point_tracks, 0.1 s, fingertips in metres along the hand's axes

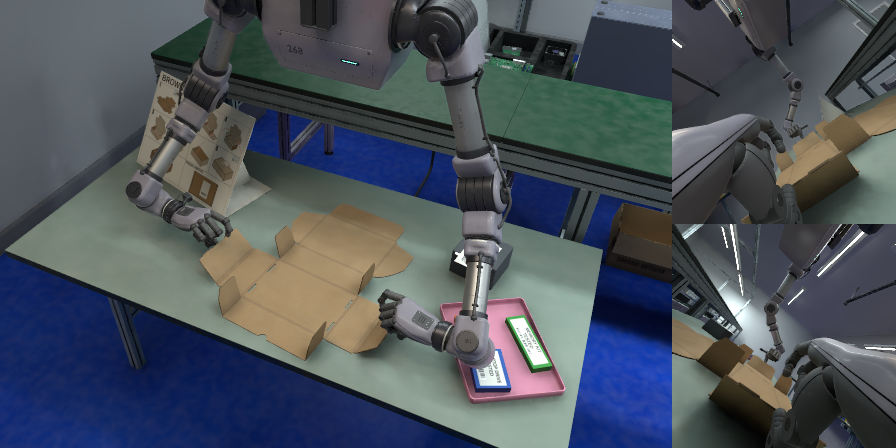R -291 47 1545, 61 77 16, 59 -32 -74, 26, tips 16 19 107, 24 76 109, 5 43 74, -11 40 66, -27 38 59. L 111 214 1359, -63 25 74, 57 80 21, 26, tips 15 -19 107, 24 -76 110, 5 -43 74, -11 -40 66, -27 -38 59. Base. Camera 1112, 1 -76 -65
0: (191.4, 205.0, 1.525)
1: (217.8, 244.0, 1.562)
2: (225.9, 238.7, 1.528)
3 thumb: (0.016, 0.019, 0.107)
4 index: (0.024, 0.076, 0.109)
5 middle: (0.005, 0.043, 0.074)
6 ring: (-0.011, 0.040, 0.066)
7 little: (-0.027, 0.038, 0.059)
10: (423.3, 309.6, 1.271)
11: (389.8, 325.2, 1.364)
12: (378.7, 309.7, 1.355)
13 thumb: (0.015, -0.019, 0.107)
14 index: (0.024, -0.076, 0.110)
15 middle: (0.005, -0.043, 0.074)
16 ring: (-0.011, -0.040, 0.066)
17 little: (-0.027, -0.038, 0.059)
base: (0.000, 0.000, 0.000)

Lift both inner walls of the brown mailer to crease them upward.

0: (194.9, 208.5, 1.528)
1: (221.8, 247.2, 1.561)
2: (229.7, 241.5, 1.526)
3 thumb: (0.015, 0.017, 0.107)
4 index: (0.023, 0.076, 0.109)
10: (419.4, 310.0, 1.280)
11: (385.1, 324.7, 1.372)
12: (374.1, 308.4, 1.361)
13 thumb: (0.013, -0.017, 0.107)
14 index: (0.023, -0.076, 0.110)
